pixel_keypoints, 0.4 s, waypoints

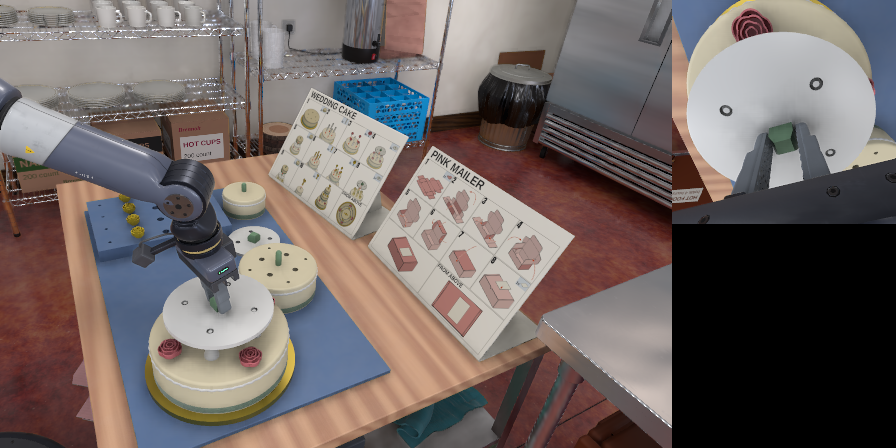R -197 126 834, 5 78 63, -66 -44 60, 27. Base. Camera 1502, 9 -84 -53

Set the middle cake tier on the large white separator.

R366528498391622493373595502 B500500499
